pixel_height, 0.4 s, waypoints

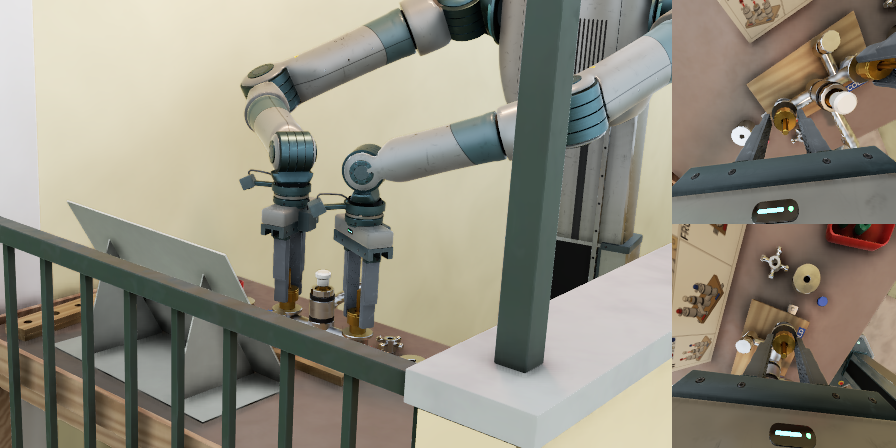R -61 609 1746, 0 100 0, 46 0 89, 39. L 65 610 1638, 0 100 0, -44 0 90, 48. Base. Camera 701, 1 26 96, 100 -4 0

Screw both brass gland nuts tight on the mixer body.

R287290091500619500487 L357313092500397500500 B500500500
